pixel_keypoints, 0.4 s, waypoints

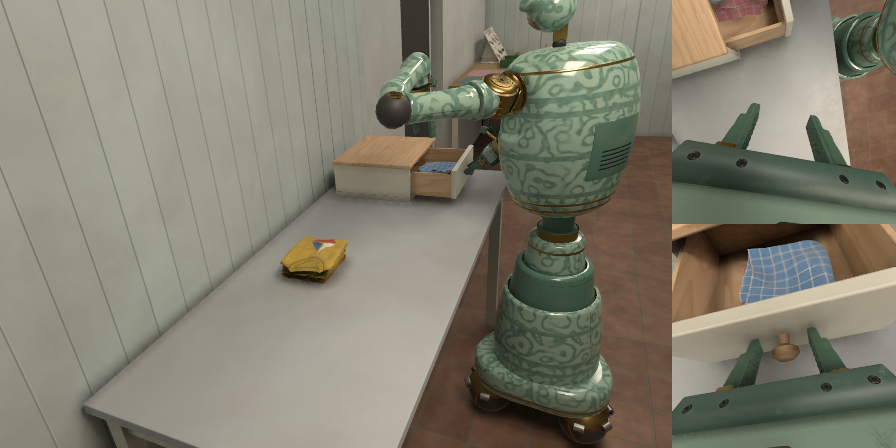R 512 -213 1925, -63 51 59, 42 -42 80, 59. L 285 -298 1620, 22 83 52, 60 31 -74, 61. Base. Camera 1558, -9 -90 -43

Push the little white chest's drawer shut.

R646388510619419511622411507 L581308501596364501578358501 B500500500
